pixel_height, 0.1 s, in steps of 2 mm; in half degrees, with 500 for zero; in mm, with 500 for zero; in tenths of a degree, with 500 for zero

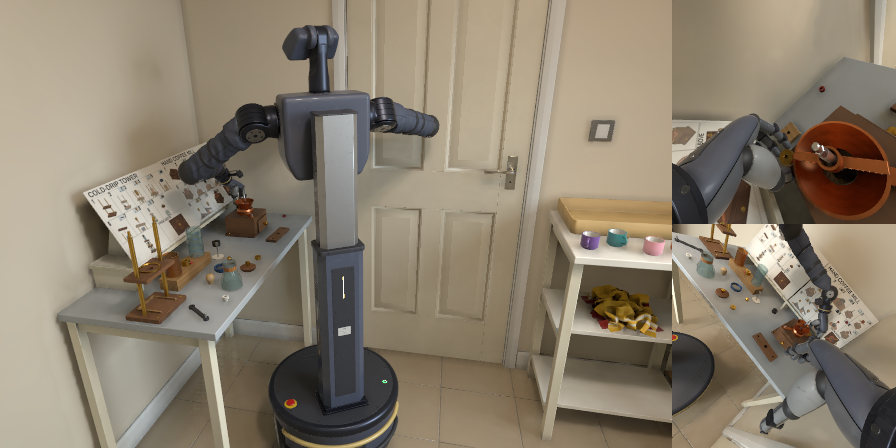R -43 493 1907, 0 100 0, -99 0 -12, 96, tips 15 -12 123, 21 106 124, 4 106 125, -13 107 122, -28 104 102. L -466 674 2022, 2 100 -2, -40 -1 -92, 24, tips 21 -26 124, 22 -67 126, 0 -63 125, -10 -42 62, -21 -41 56. Base. Camera 1541, -1 36 93, 100 3 0

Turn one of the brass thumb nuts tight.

Ri500500500 L238203433500500500482t498487498i497509499m503508498r500500500l500500500 B500500500
